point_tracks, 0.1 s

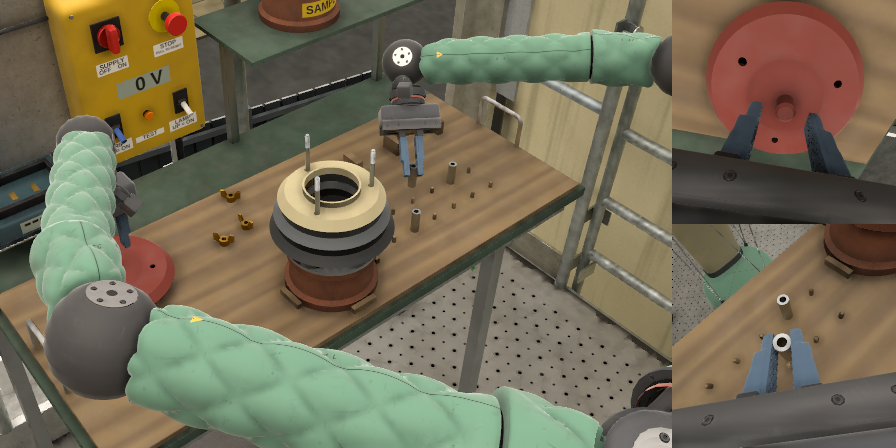R 145 -102 1552, 6 99 -11, -100 5 -8, 14. L -377 37 1377, -1 75 66, -77 41 -48, 44. Base. Camera 1043, 1 -75 -66
0: (407.4, 106.7, 1.566)
1: (421.1, 168.5, 1.554)
2: (403.0, 169.4, 1.551)
10: (96.0, 189.2, 1.298)
11: (91.4, 253.5, 1.361)
12: (126.1, 237.2, 1.392)
base: (0.000, 0.000, 0.000)

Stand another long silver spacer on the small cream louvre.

0: (400.1, 90.1, 1.522)
1: (408.9, 153.9, 1.509)
2: (398.1, 154.3, 1.508)
10: (96.2, 188.9, 1.297)
11: (91.5, 253.2, 1.361)
12: (126.2, 236.9, 1.391)
